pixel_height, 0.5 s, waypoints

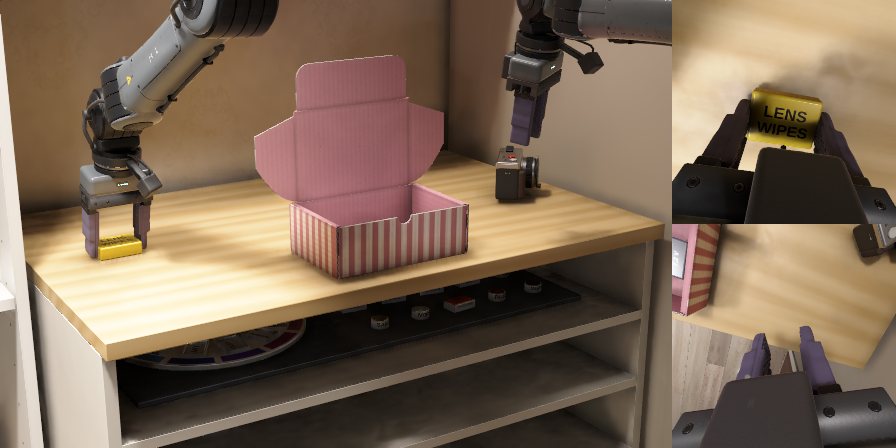R 280 366 1646, -8 99 15, 52 -9 85, 32. L -332 509 1576, -11 98 18, 86 0 51, 64. Base. Camera 527, 0 29 96, 100 1 0

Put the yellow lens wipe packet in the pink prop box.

L119215060498496499496
